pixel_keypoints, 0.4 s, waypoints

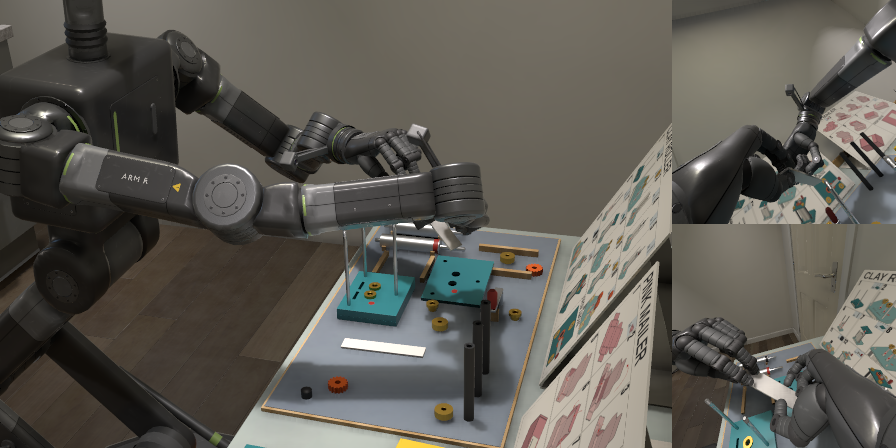R 149 -8 1458, -42 41 81, 76 -33 56, 10, tips 17 29 107, 18 63 108, 6 45 63, -10 43 56, -22 42 51. L 114 -57 1471, 60 74 -30, -31 56 77, 0, tips 15 -37 124, 24 -52 125, 6 -53 125, -10 -40 65, -21 -39 59. Base. Camera 821, -6 -89 -45

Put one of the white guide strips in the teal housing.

R637439500588496499603486501t500499500i500501500m500500501r500499500l501500500 L525363500569449499573440501t502482493i498510496m499509496r500500496l501499495 B500500500
